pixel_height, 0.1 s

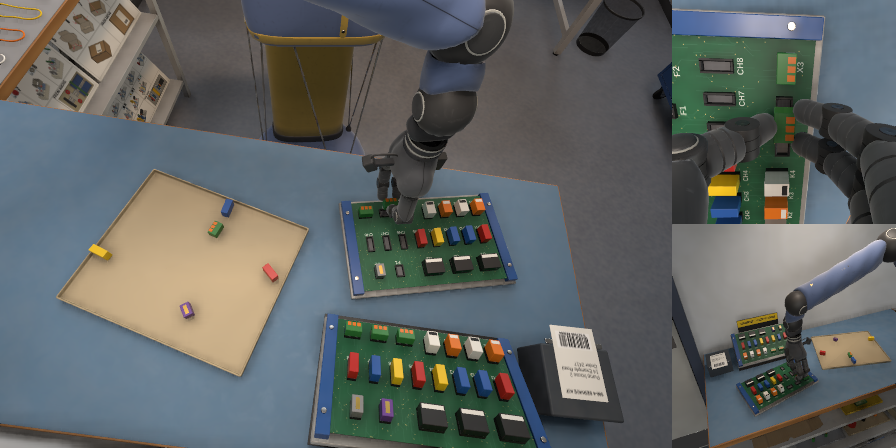R 161 577 332, -1 100 4, -9 -4 100, 12, tips 0 -17 175, 15 17 178, -15 17 177. Camera 657, 8 90 43, 100 -9 0

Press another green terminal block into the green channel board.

R392200079500500499488t500518491i500484493m500485494
